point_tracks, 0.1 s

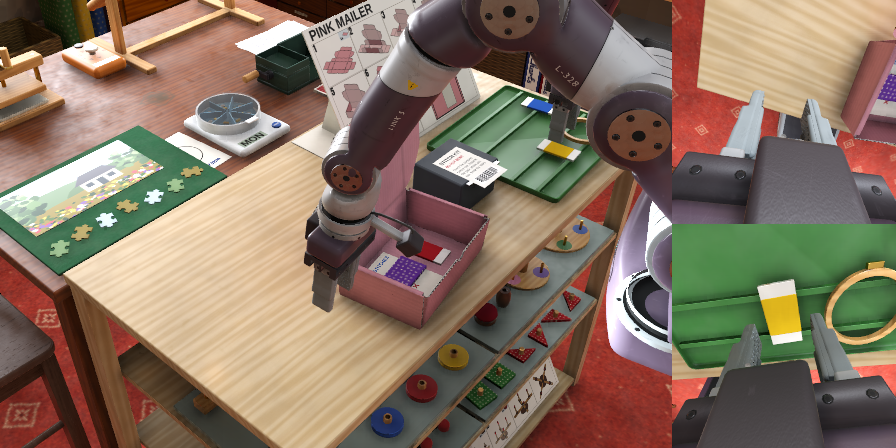R 454 -190 1547, 0 78 63, 59 -51 62, 52. L -3 88 1044, -11 72 68, 55 -53 65, 40. Base. Camera 1689, 0 -78 -63
0: (573.1, 74.2, 1.472)
1: (554.2, 135.9, 1.525)
2: (568.9, 120.3, 1.570)
10: (343.0, 224.2, 0.962)
11: (344.5, 275.7, 1.063)
12: (320.1, 301.6, 1.024)
base: (0.000, 0.000, 0.000)

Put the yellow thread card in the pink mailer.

0: (572.5, 76.5, 1.475)
1: (553.6, 138.0, 1.528)
2: (568.4, 122.4, 1.573)
10: (343.2, 223.7, 0.962)
11: (344.6, 275.3, 1.064)
12: (320.2, 301.1, 1.025)
